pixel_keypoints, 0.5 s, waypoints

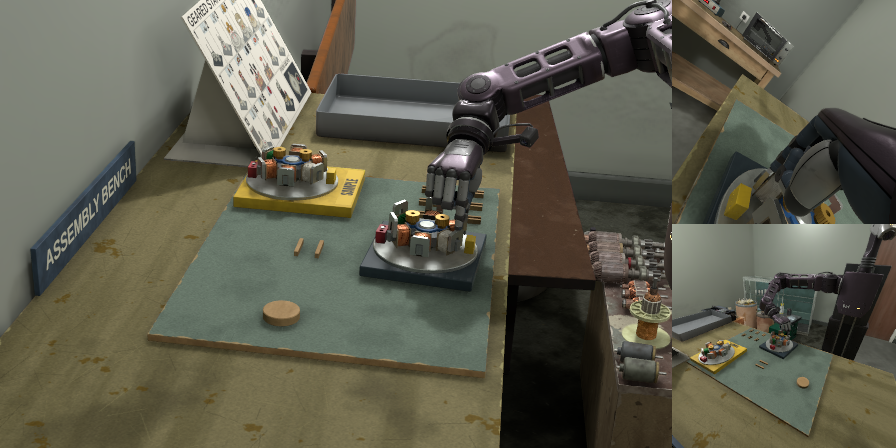R 166 -2 1531, -12 99 6, -37 1 -93, 0, tips 18 37 68, 15 40 104, 5 37 63, -9 33 55, -19 32 50. Base. Camera 734, 3 -90 -43

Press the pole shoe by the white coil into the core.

R629383505621514505617514505t501500501i499502501m500500500r500500500l500500500 B500500500
